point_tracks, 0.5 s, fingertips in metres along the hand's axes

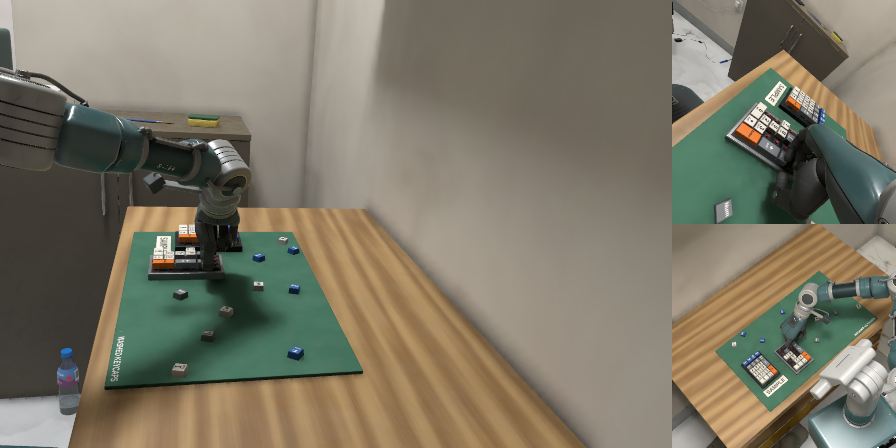R -230 76 1071, -8 96 26, -24 -27 93, 7, tips 17 30 107, 18 62 106, 6 43 74, -9 40 66, -21 39 60. Base. Camera 463, 9 -94 -32
0: (206.9, 200.0, 1.039)
1: (205.5, 268.5, 1.058)
2: (204.8, 263.3, 1.083)
3 thumb: (0.017, 0.030, 0.107)
4 index: (0.018, 0.062, 0.106)
5 middle: (0.006, 0.043, 0.074)
6 ring: (-0.009, 0.040, 0.066)
7 little: (-0.021, 0.039, 0.060)
base: (0.000, 0.000, 0.000)

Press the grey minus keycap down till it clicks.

0: (209.8, 194.4, 1.039)
1: (207.7, 263.3, 1.056)
2: (207.5, 258.1, 1.083)
4 index: (0.017, 0.065, 0.109)
5 middle: (0.006, 0.044, 0.074)
6 ring: (-0.010, 0.040, 0.065)
